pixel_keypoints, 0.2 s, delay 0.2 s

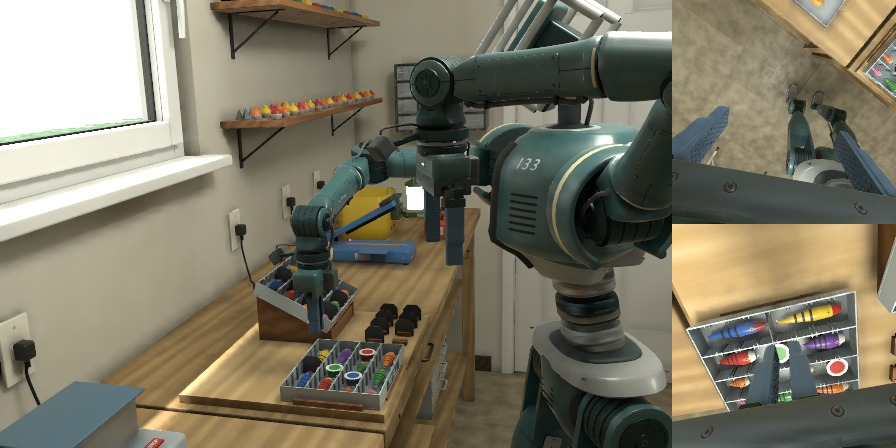R -38 199 1345, 5 98 21, 28 -21 94, 12. L 141 26 901, 5 97 22, -8 -21 97, 110. Base. Camera 603, -5 -97 -22

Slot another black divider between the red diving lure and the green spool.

R510545559511632559515625558 L604392501 B500500500
